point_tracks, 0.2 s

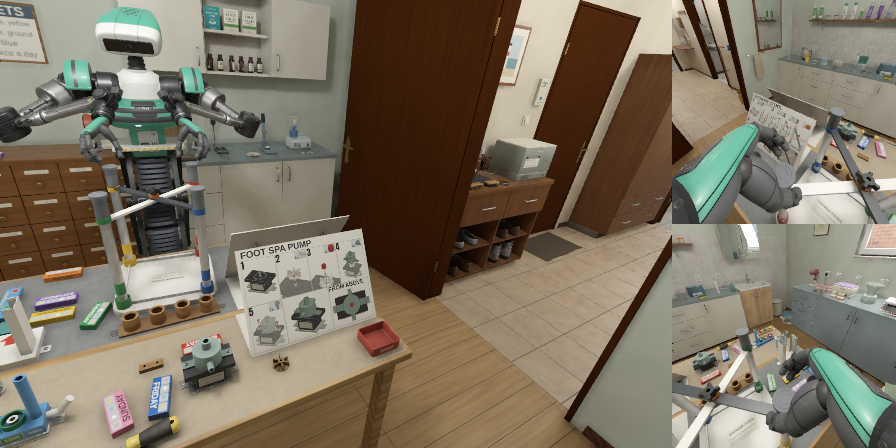R -721 -214 1077, 46 88 14, -44 36 -82, 54, tips 15 12 125, 24 81 125, 6 81 125, -10 40 66, -21 39 60. L -507 -239 1172, -13 98 -17, -99 -12 7, 54, tips 15 -12 125, 24 -81 126, 6 -81 125, -10 -40 66, -22 -39 60. Base. Camera 772, 8 -89 -44
0: (86.5, 120.8, 1.061)
1: (119.0, 153.2, 1.108)
2: (95.9, 157.9, 1.047)
3: (0.015, 0.012, 0.125)
4: (0.024, 0.081, 0.125)
5: (0.006, 0.081, 0.125)
6: (-0.010, 0.040, 0.066)
7: (-0.021, 0.039, 0.060)
10: (195.2, 121.6, 1.193)
11: (177.8, 152.5, 1.174)
12: (198.4, 154.9, 1.170)
13: (0.015, -0.012, 0.125)
14: (0.024, -0.081, 0.126)
15: (0.006, -0.081, 0.125)
16: (-0.010, -0.040, 0.066)
17: (-0.022, -0.039, 0.060)
base: (0.000, 0.000, 0.000)

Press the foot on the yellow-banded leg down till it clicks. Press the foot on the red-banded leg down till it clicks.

0: (87.0, 121.5, 1.062)
1: (116.8, 154.4, 1.102)
2: (99.4, 158.0, 1.056)
3: (0.015, 0.023, 0.125)
4: (0.024, 0.071, 0.125)
5: (0.006, 0.071, 0.125)
6: (-0.010, 0.041, 0.066)
10: (195.3, 121.8, 1.193)
11: (180.4, 153.0, 1.174)
12: (196.0, 154.8, 1.171)
13: (0.015, -0.023, 0.125)
14: (0.024, -0.071, 0.126)
15: (0.006, -0.071, 0.125)
16: (-0.010, -0.041, 0.066)
17: (-0.021, -0.039, 0.060)
